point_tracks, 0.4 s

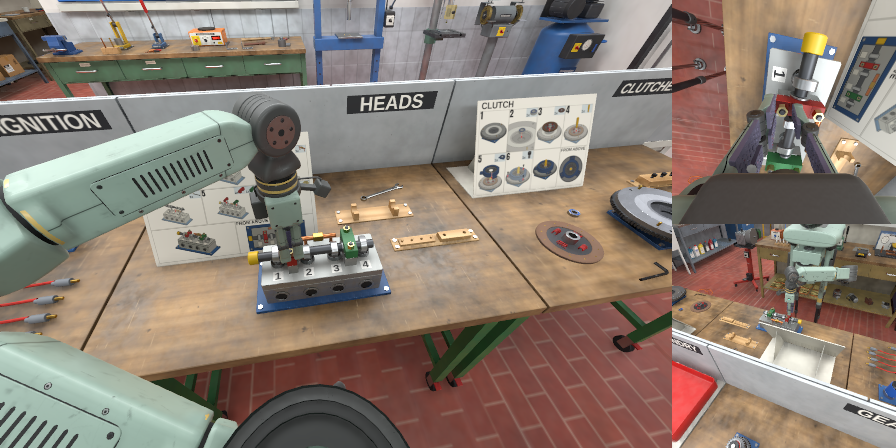R -91 46 511, 0 72 69, -33 -65 68, 21. Base. Head -10 44. Camera 543, 0 -72 -69
0: (279.8, 198.3, 0.428)
1: (291.1, 253.7, 0.497)
2: (286.7, 239.1, 0.525)
base: (0.000, 0.000, 0.000)
head: (-0.174, 0.768)

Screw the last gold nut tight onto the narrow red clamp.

0: (278.7, 199.0, 0.426)
1: (298.1, 248.6, 0.506)
2: (278.7, 244.9, 0.513)
head: (-0.172, 0.767)
